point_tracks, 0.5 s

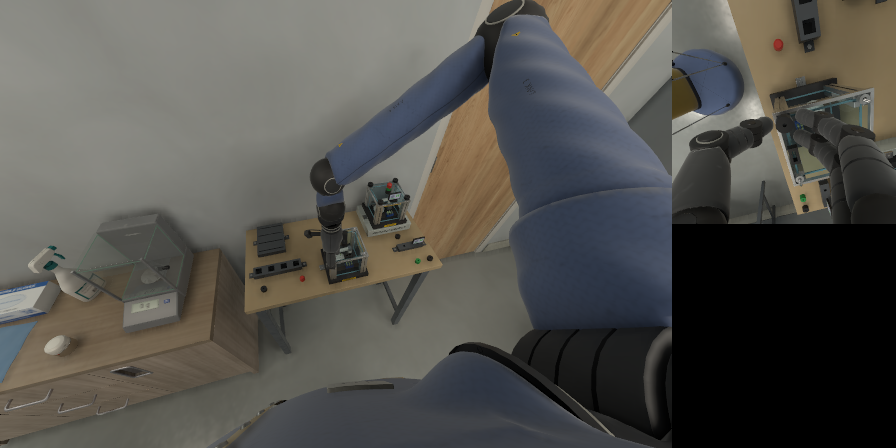R -13 118 818, 0 61 79, 6 -79 61, 28, tips 0 -26 176, 15 24 178, -15 24 178. Base. Head -14 48. Camera 857, 0 -67 -75
0: (330.9, 236.8, 0.723)
1: (331.0, 261.4, 0.803)
2: (331.9, 249.9, 0.832)
3: (0.000, -0.026, 0.176)
4: (0.015, 0.024, 0.178)
5: (-0.015, 0.024, 0.178)
base: (0.000, 0.000, 0.000)
head: (-0.250, 0.838)

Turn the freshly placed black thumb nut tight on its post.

0: (331.1, 237.5, 0.725)
1: (331.4, 260.0, 0.810)
2: (331.9, 252.4, 0.829)
3: (0.000, -0.016, 0.176)
4: (0.015, 0.014, 0.178)
5: (-0.015, 0.020, 0.178)
head: (-0.249, 0.838)
